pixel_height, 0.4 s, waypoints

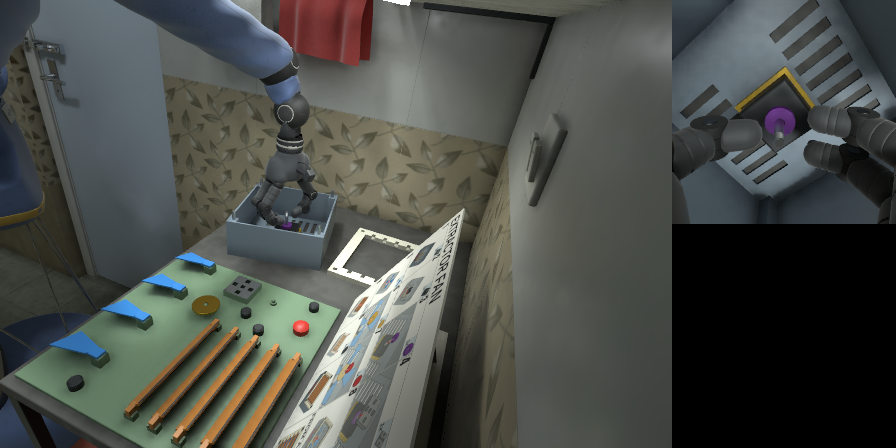R -74 461 801, 0 100 -1, -77 -1 -64, 32, tips 0 -28 159, 15 27 160, -15 27 160. Base. Camera 521, 6 50 86, 99 -11 0

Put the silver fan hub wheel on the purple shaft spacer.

R276210109501531500531t500483512i500515512m500515512 B500500500
